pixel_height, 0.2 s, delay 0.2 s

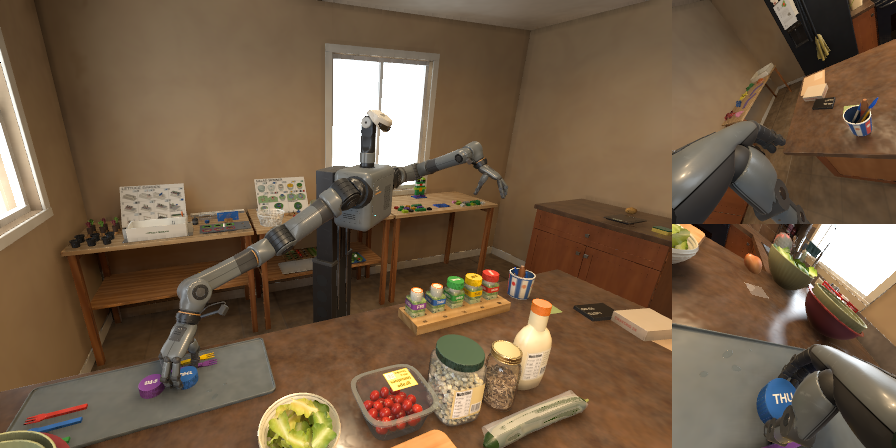R -401 671 703, 1 100 0, -28 0 -96, 51, tips 17 11 124, 26 79 125, 6 79 125, -13 40 66. L 727 343 1491, 0 100 -1, -87 1 50, 96, tips 17 13 122, 29 -106 123, 6 -107 125, -18 -107 121. Base. Camera 701, 0 32 95, 100 -1 0

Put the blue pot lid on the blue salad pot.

R189362066500498500484t501518498i499491499m500490498r500500496 L489193358
